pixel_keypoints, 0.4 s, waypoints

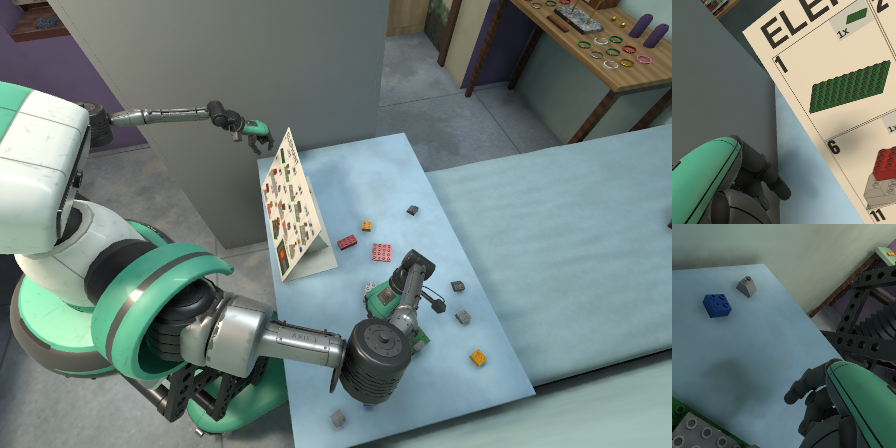R 130 262 891, 5 52 85, -83 49 -25, 52, tips 16 0 124, 15 91 125, 6 44 74, -10 40 65, -22 39 59. L -265 -274 1156, 3 53 85, -87 44 -24, 14, tips 15 -27 124, 15 -67 125, 7 -43 74, -10 -40 66, -21 -39 60. Base. Camera 1697, -3 -53 -85

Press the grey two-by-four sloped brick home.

R549619512553629510535647510t498505501i500500500m500500500r500500500l500500500 L421349501426390502432386500t500500500i500500500m500500500r500500499l500500500 B500500500
